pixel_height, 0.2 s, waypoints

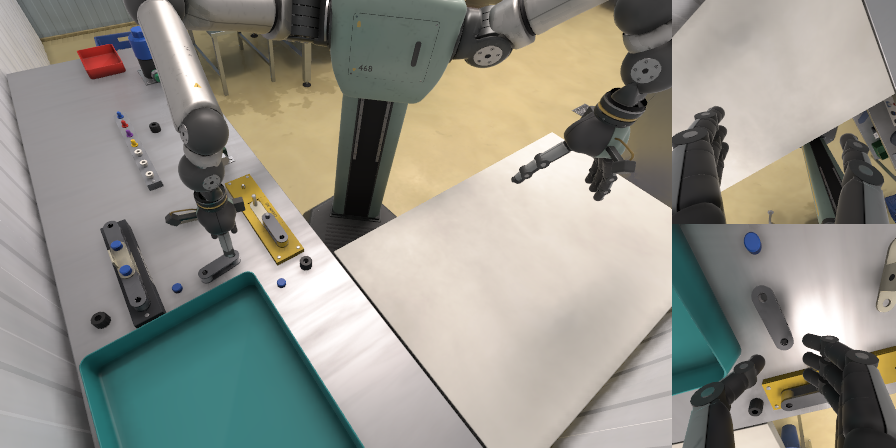R -213 672 447, -1 100 3, -39 -3 92, 43, tips 0 -31 145, 23 29 147, 0 29 147, -23 29 147. L 462 449 466, 0 100 0, -100 0 9, 126, tips 0 76 145, 23 -74 147, 0 -74 147, -23 -74 147. Base. Camera 765, 5 80 60, 100 -6 0

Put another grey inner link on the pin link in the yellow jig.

R217248084498468499501t500500500i500499500m500500500r500500500 L557180315500500500500 B500500500
